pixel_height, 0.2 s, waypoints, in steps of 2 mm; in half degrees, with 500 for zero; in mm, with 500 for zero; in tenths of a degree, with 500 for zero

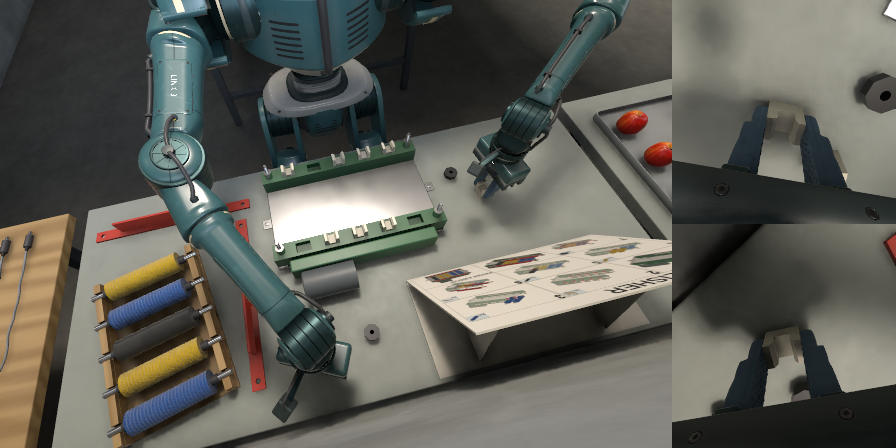R -72 641 43, -3 100 -8, -98 -1 21, 29. L 304 642 420, 0 100 0, -36 0 93, 29. Base. Camera 1491, -6 89 46, 100 7 0

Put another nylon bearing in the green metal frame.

R317359433500499500489 L484183433500496500489
